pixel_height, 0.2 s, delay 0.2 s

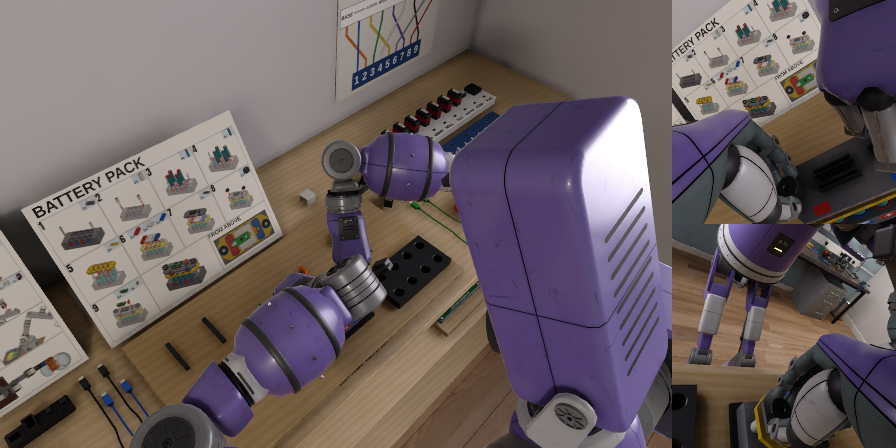R 53 767 577, 0 100 0, 16 0 -99, 17, tips 15 32 124, 24 64 125, 6 64 125, -10 40 64. L -35 767 488, 0 100 0, 79 0 -61, 17, tips 15 -29 124, 24 -61 126, 6 -61 125, -10 -40 64. Base. Camera 889, 2 73 68, 100 -3 0

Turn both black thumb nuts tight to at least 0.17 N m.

R354276122501583499484t502519494i498488496m499490497r500500496 L303317123500586500484t503479493i498512496m499509496r500500496
